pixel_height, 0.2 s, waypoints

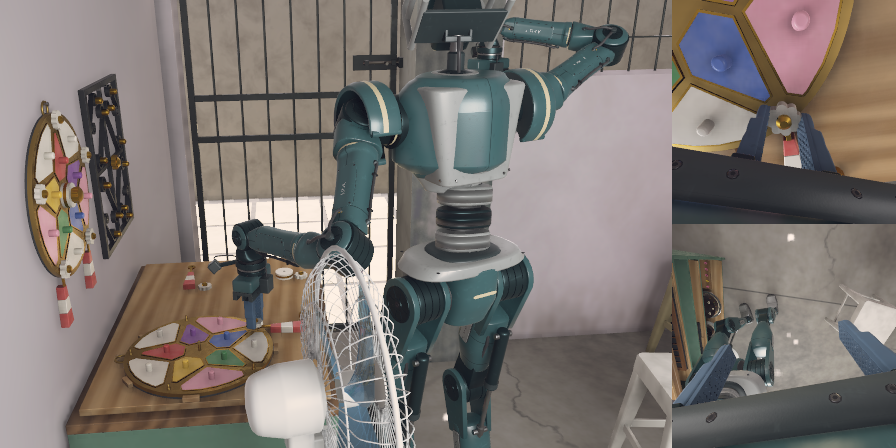R 415 298 1780, 0 100 0, 89 0 45, 110. L -195 704 1291, 0 100 0, 29 0 96, 30. Base. Camera 753, 0 34 94, 100 1 0

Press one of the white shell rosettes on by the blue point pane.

R485102455 L254319048500500500470 B500500500
